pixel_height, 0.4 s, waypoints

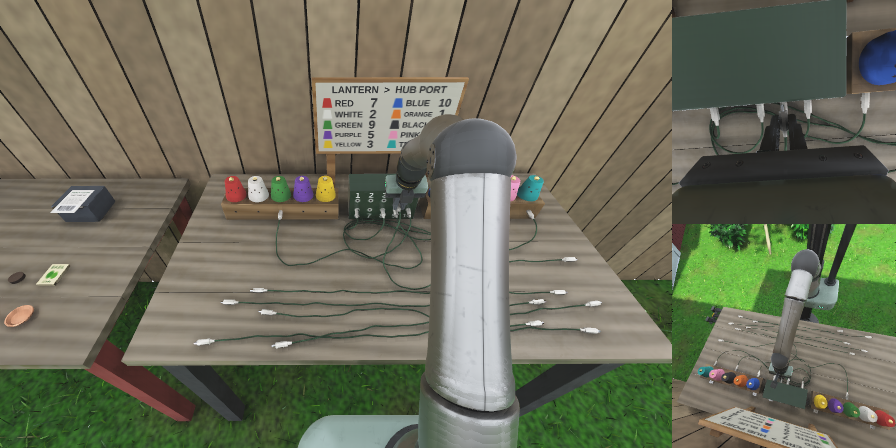R 195 610 675, 0 97 25, 100 0 1, 12. Base. Head 0 46. Camera 704, 0 72 70, 100 0 0

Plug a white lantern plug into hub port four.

R397201094499500500489 B500500500
